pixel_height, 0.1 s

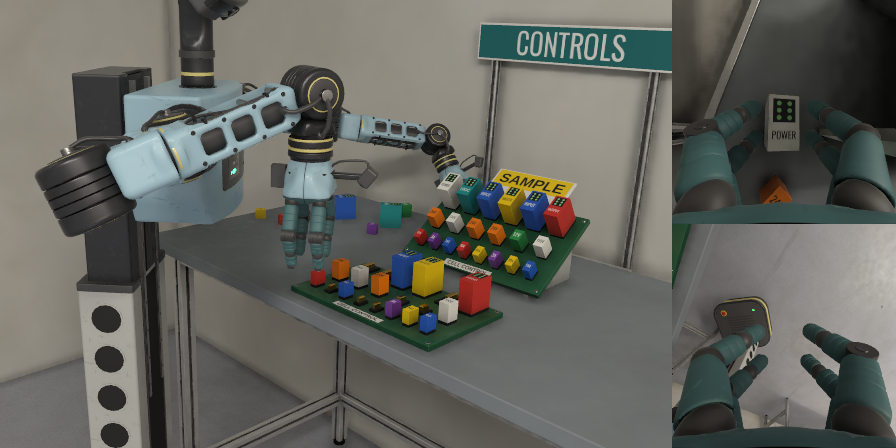R -30 319 928, 0 100 0, -16 0 -99, 36, tips 18 -26 131, 19 26 131, -19 26 131, -19 -26 131. L 355 481 1722, 41 79 -45, -51 -21 -83, 44, tips 19 30 131, 19 -30 131, -19 -31 131, -19 31 131. Base. Camera 541, 1 28 96, 100 -2 0

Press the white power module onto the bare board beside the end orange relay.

R308252223500500500499i500500500m500500500r500500500 L470220045500500501493t500494500i500505501m500506500r500494500 B500500500
